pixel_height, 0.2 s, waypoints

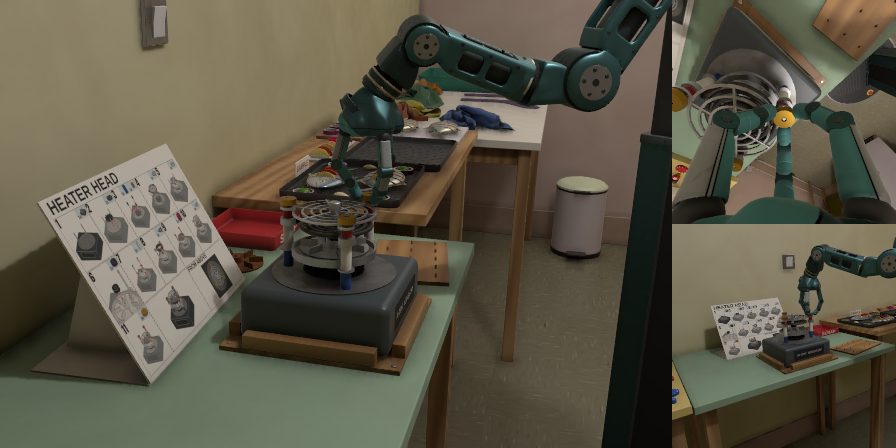R 56 312 1168, 0 100 0, 99 0 -11, 23, tips 0 -19 153, 18 10 153, -17 10 153. Base. Camera 517, 0 30 95, 100 -1 0

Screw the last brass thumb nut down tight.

R369191204500531499483t500511494i483490490m515491491 B500500500
